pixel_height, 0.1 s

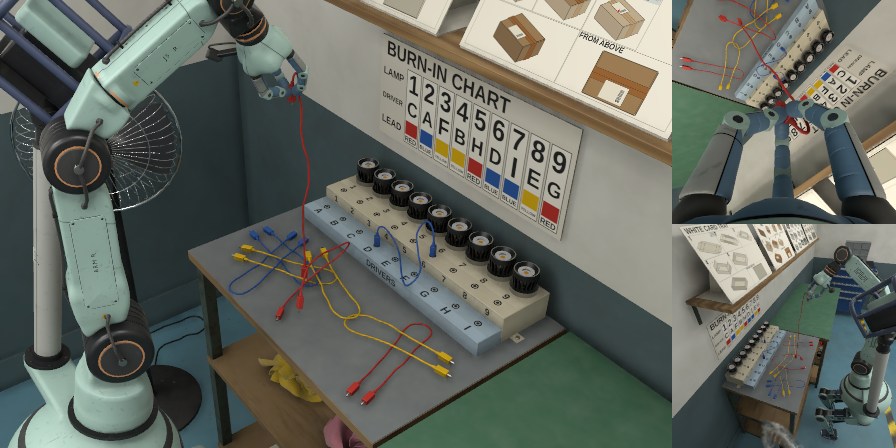R -84 608 1286, 33 85 40, 54 -52 66, 4, tips 0 -5 144, 12 4 146, -12 4 146. Base. Camera 1161, 0 57 82, 100 0 0

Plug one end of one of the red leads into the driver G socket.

R285106525500500500502t500512492i477490484m524490485 B500500500
